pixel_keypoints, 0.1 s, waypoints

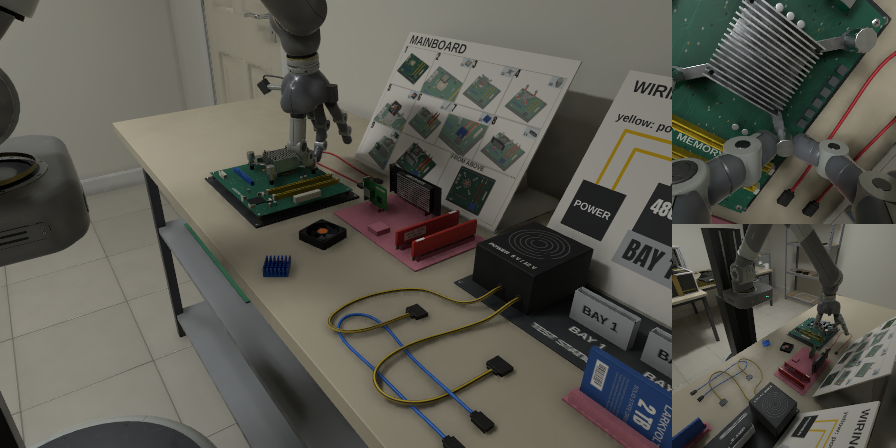R -47 -141 1056, 7 82 56, 44 -53 72, 9, tips 0 -17 175, 30 101 174, 0 15 177, -30 100 174. Camera 434, -2 -88 -47

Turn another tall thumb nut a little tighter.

R468311502473397504478392496t500528485i500497502m500460475r500497501
